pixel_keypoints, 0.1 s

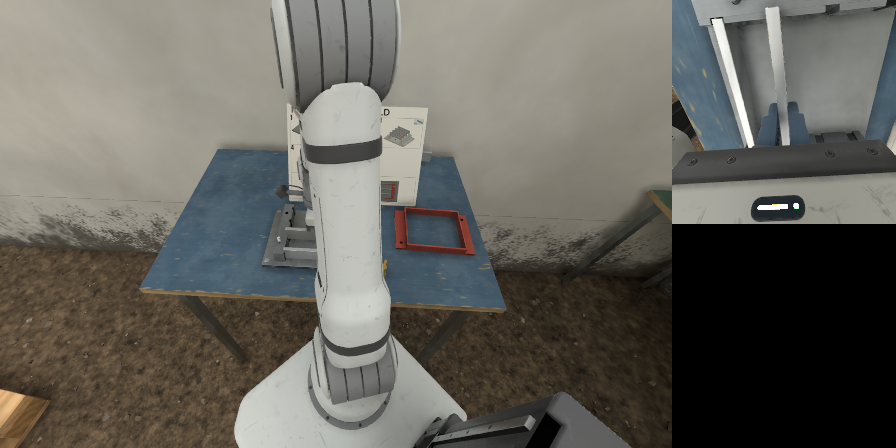R -45 25 774, 0 65 76, 6 -76 65, 10. Base. Head -40 50. Camera 670, 0 -65 -76

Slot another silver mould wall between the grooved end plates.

R481473516482521519483513510 E501500
